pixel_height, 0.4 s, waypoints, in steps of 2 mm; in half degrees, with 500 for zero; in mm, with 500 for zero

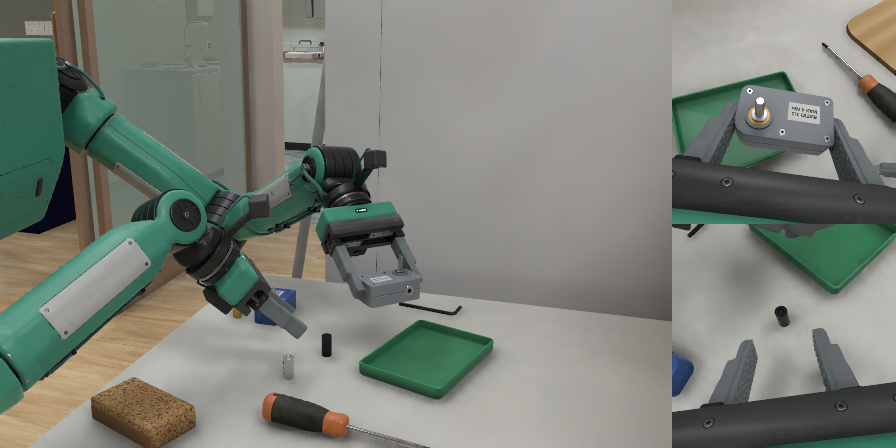R -61 379 852, 67 70 23, 33 0 -95, 50. L 68 333 869, 35 58 -73, -90 0 -44, 77. Camera 1242, 0 28 96, 100 0 0

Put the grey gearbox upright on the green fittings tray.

R291319430499496500486 L385281454500500500490
